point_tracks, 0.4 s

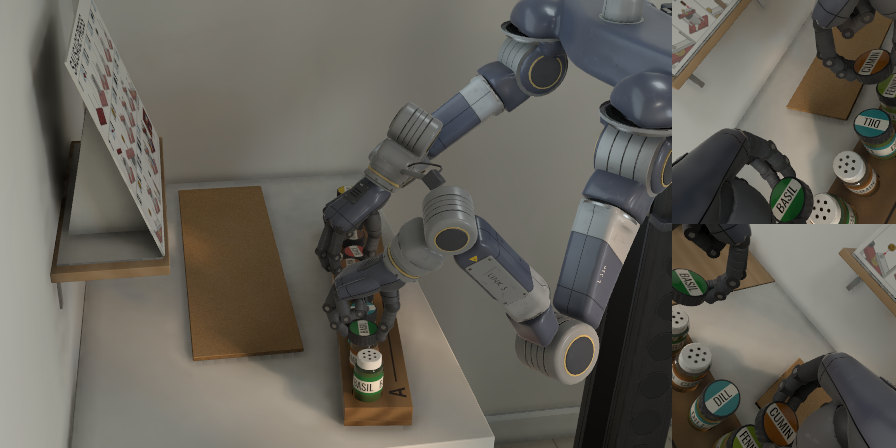R 24 65 1504, -3 88 47, -88 20 -44, 35, tips 14 21 124, 24 71 125, 6 71 125, -10 43 56, -22 42 51. L 39 148 1342, -3 88 47, 92 21 -33, 34, tips 15 -21 124, 24 -71 125, 5 -71 125, -10 -42 56, -22 -42 51. Base. Camera 1772, 3 -88 -47
0: (353.0, 196.5, 1.447)
1: (364.8, 260.3, 1.516)
2: (335.0, 267.9, 1.492)
3: (0.014, 0.021, 0.124)
4: (0.024, 0.071, 0.125)
5: (0.006, 0.071, 0.125)
6: (-0.010, 0.043, 0.056)
7: (-0.022, 0.042, 0.051)
10: (366.0, 254.0, 1.286)
11: (380.3, 331.9, 1.333)
12: (344.7, 322.6, 1.351)
13: (0.015, -0.021, 0.124)
14: (0.024, -0.071, 0.125)
15: (0.005, -0.071, 0.125)
16: (-0.010, -0.042, 0.056)
17: (-0.022, -0.042, 0.051)
base: (0.000, 0.000, 0.000)

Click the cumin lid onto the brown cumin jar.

0: (359.3, 201.0, 1.428)
1: (366.9, 266.7, 1.493)
2: (345.1, 272.3, 1.476)
3: (0.018, 0.060, 0.109)
4: (0.021, 0.050, 0.119)
5: (0.006, 0.051, 0.117)
7: (-0.021, 0.041, 0.051)
10: (366.0, 253.9, 1.286)
11: (375.3, 330.6, 1.336)
12: (349.5, 323.9, 1.349)
13: (0.019, -0.060, 0.109)
14: (0.021, -0.049, 0.118)
15: (0.005, -0.051, 0.117)
